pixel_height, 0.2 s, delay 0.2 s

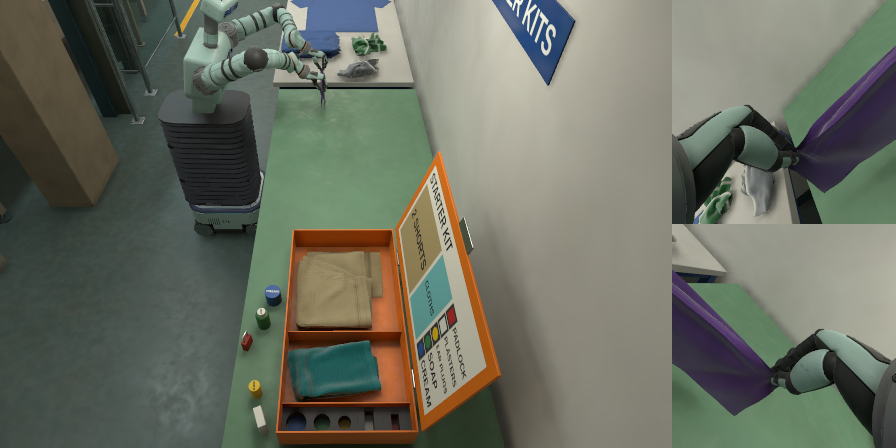R -62 1071 1827, 26 97 0, 97 -26 1, 0, tips 12 34 104, 18 42 106, 3 40 104. L -64 1073 2041, 27 96 0, -96 27 -1, 0, tips 13 -30 105, 14 -42 105, 4 -41 104. Base. Camera 1238, 0 74 67, 100 0 0

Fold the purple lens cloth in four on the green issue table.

R321089167500500500501t507539473i496471482m501487492 L322067164t502479492i502513495m500505498 B501487500
